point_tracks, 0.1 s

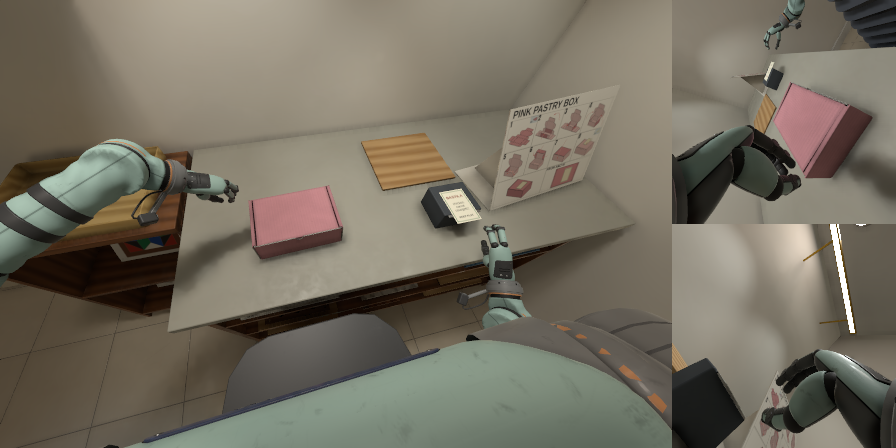R 378 32 562, 21 -56 80, -9 -83 -55, 31, tips 13 17 105, 18 61 106, 3 61 105. L -271 -61 545, -11 22 97, -96 22 -16, 8, tips 13 -29 104, 18 -50 106, 3 -50 106. Base. Head -14 53. Camera 1396, 2 -53 -85
0: (504.5, 270.8, 0.466)
1: (482.9, 243.7, 0.576)
2: (488.7, 227.5, 0.548)
3: (0.013, 0.017, 0.105)
4: (0.018, 0.061, 0.106)
5: (0.003, 0.061, 0.105)
10: (200.4, 177.0, 0.429)
11: (217.7, 199.0, 0.543)
12: (229.9, 196.7, 0.547)
13: (0.013, -0.029, 0.104)
14: (0.018, -0.050, 0.106)
15: (0.003, -0.050, 0.106)
base: (0.000, 0.000, 0.000)
head: (-0.250, 0.929)

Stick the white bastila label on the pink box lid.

0: (506.5, 270.3, 0.466)
1: (484.6, 243.9, 0.577)
2: (490.9, 227.2, 0.548)
4: (0.018, 0.062, 0.106)
5: (0.003, 0.062, 0.105)
10: (197.6, 176.8, 0.428)
11: (215.3, 198.9, 0.542)
12: (227.8, 196.5, 0.546)
